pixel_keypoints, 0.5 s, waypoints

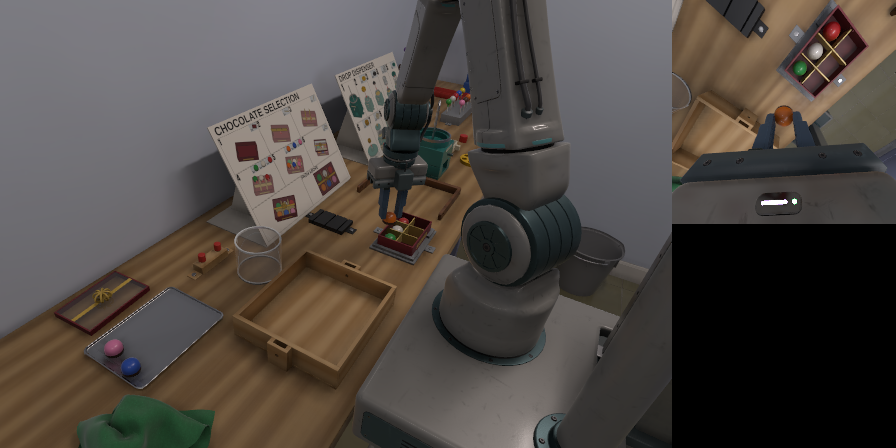R 117 -26 928, -6 83 56, 96 -10 26, 25. Base. Camera 636, 6 -82 -56

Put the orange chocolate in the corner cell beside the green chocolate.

R581427575564497571580494569 B500500500
